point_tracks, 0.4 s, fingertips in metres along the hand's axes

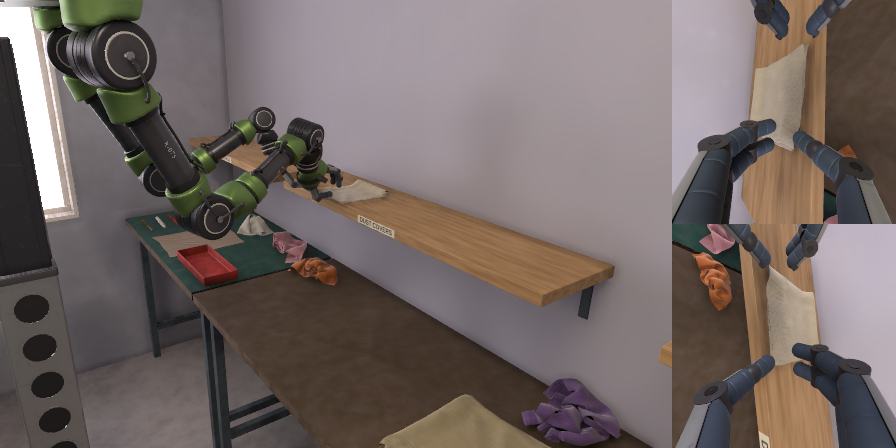R -12 -105 1531, 45 28 85, 50 -87 2, 18, tips 0 -18 145, 12 17 146, -12 17 146. L -73 -143 1640, 84 49 25, -50 87 -1, 18, tips 0 18 146, 12 -17 146, -12 -17 147. Base. Camera 1607, 0 -94 -33
0: (310.6, 172.0, 1.430)
1: (327.6, 192.5, 1.531)
2: (334.2, 181.1, 1.532)
3 thumb: (0.000, -0.018, 0.145)
4 index: (0.012, 0.017, 0.146)
5 middle: (-0.012, 0.017, 0.146)
10: (278.5, 157.4, 1.610)
11: (308.7, 182.5, 1.640)
12: (314.8, 171.9, 1.640)
13 thumb: (0.000, 0.018, 0.146)
14 index: (0.012, -0.017, 0.146)
15 middle: (-0.012, -0.017, 0.147)
base: (0.000, 0.000, 0.000)

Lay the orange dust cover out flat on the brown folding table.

0: (311.0, 162.7, 1.421)
1: (327.1, 185.1, 1.522)
2: (334.1, 174.0, 1.524)
10: (278.1, 149.1, 1.602)
11: (307.6, 175.6, 1.630)
12: (314.1, 165.1, 1.632)
13 thumb: (0.000, 0.018, 0.145)
